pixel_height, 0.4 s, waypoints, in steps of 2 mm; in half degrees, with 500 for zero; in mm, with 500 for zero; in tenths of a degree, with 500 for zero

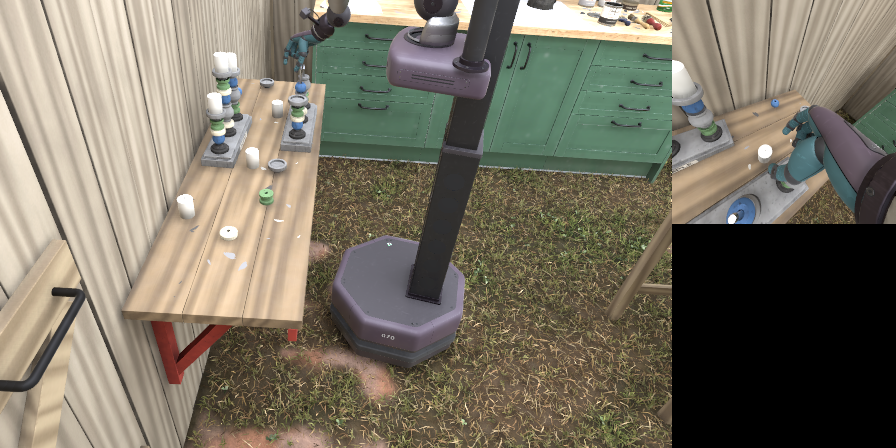R -114 628 1587, -34 90 -25, -59 0 81, 35, tips 15 13 124, 15 81 125, 7 43 74, -10 40 66, -21 39 60. Base. Camera 1625, 4 64 77, 100 -6 0

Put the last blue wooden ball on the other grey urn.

R260072461496532507499t500500500i500500500m500500500r500501500l500500500 B500500500
